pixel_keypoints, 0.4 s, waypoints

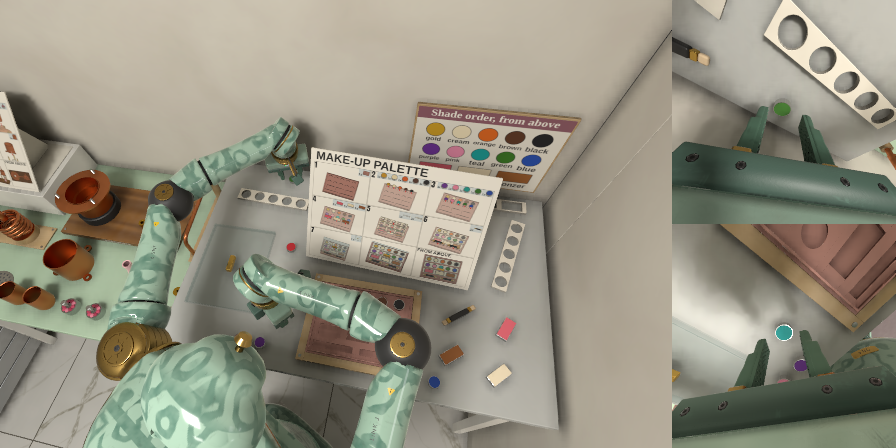R -137 211 913, 4 52 85, 61 66 -44, 40. L -130 -145 1132, 1 30 95, -98 18 -5, 40. Base. Camera 935, -5 -52 -86

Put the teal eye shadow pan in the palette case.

R433615536436627532450655533 L449395500
